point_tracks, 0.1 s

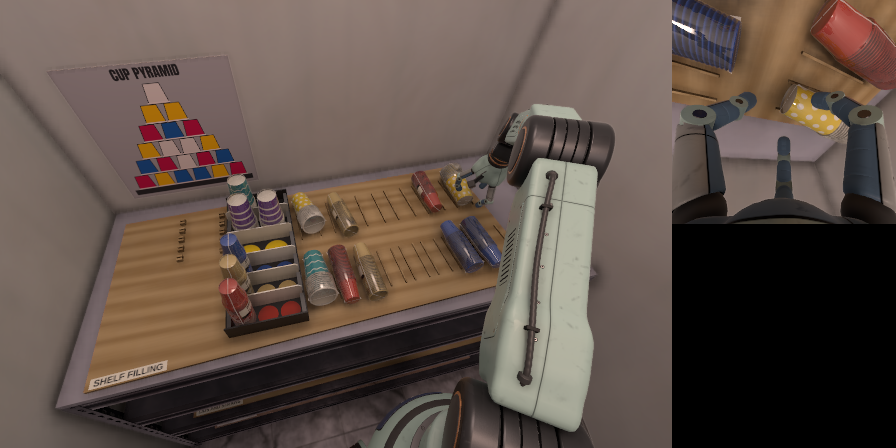R 431 -100 942, -3 48 88, -14 -87 47, 70, tips 0 -43 147, 37 22 147, -38 21 147. Base. Camera 737, 0 -66 -75
0: (491.8, 166.5, 0.836)
1: (478.2, 203.2, 0.921)
2: (467.9, 179.5, 0.963)
3: (0.000, -0.043, 0.147)
4: (0.037, 0.022, 0.147)
5: (-0.038, 0.021, 0.147)
base: (0.000, 0.000, 0.000)

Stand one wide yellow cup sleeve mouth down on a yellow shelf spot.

0: (486.9, 172.6, 0.861)
1: (474.1, 207.8, 0.945)
2: (464.2, 184.3, 0.988)
4: (0.038, 0.021, 0.147)
5: (-0.038, 0.022, 0.147)
